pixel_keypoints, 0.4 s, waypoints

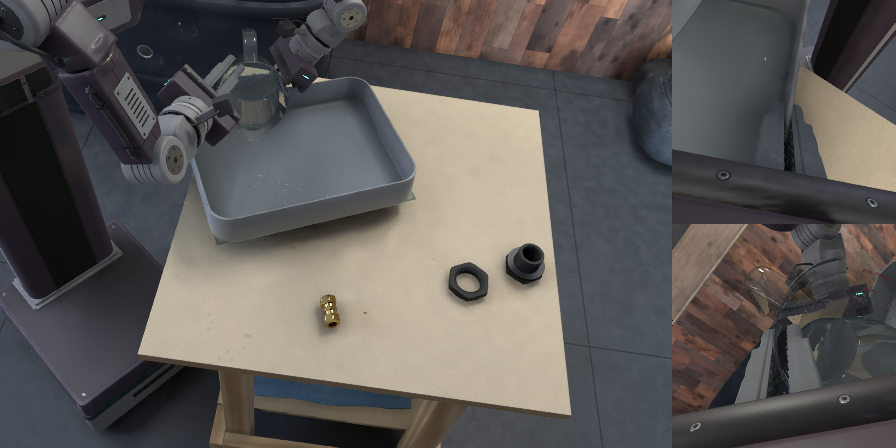R -170 -253 1051, 28 -64 71, 69 65 31, 9. L -164 -237 1286, -69 61 39, -33 -75 58, 4. Camera 978, 10 -57 -81

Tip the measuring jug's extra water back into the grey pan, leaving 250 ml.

R364322499391259500400272497 L457257501416317498419324500
